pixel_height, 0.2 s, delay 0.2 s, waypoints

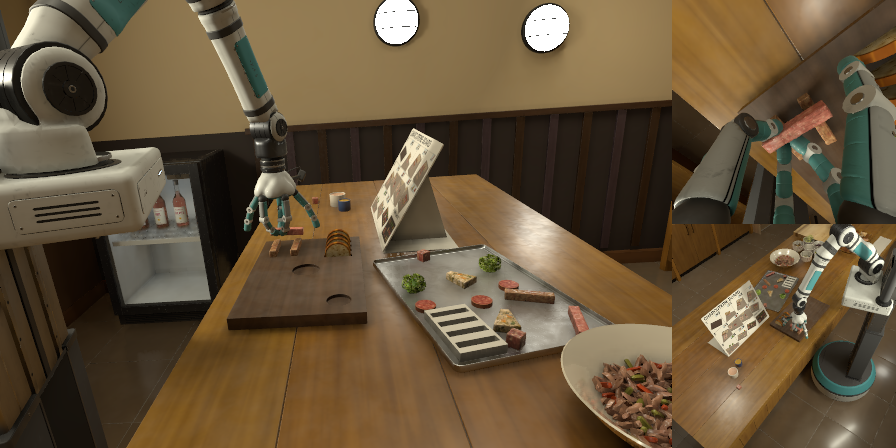R -164 326 1013, 0 100 0, -3 0 -100, 15, tips 0 -16 146, 90 -29 145, 9 12 146, -9 13 146, -89 -29 145. Base. Camera 402, -2 30 95, 100 7 0

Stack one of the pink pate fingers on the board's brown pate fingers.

R280233062500500500502t500499500i501500500m500501500r500501500l500500500 B500500500
